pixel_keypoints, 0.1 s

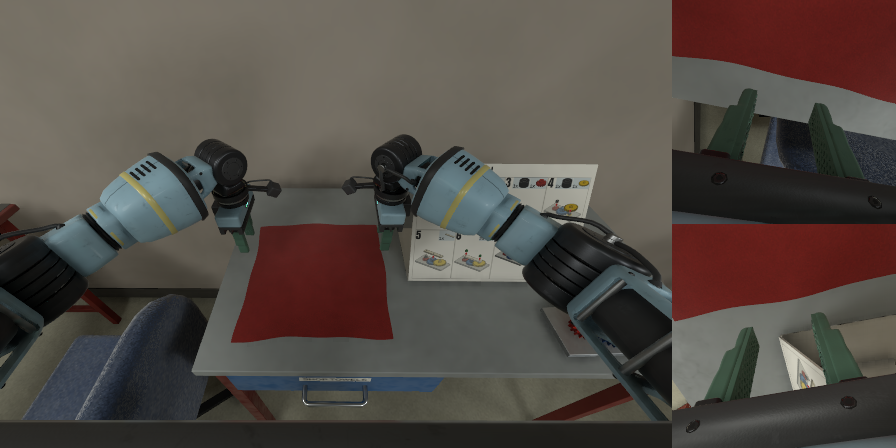R 111 30 654, 0 71 70, 0 -70 71, 45. L -210 35 659, 0 71 70, -1 70 -71, 44. Base. Head 0 45. Camera 1428, 0 -71 -71

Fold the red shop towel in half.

R553465516 L399469516 B500500500
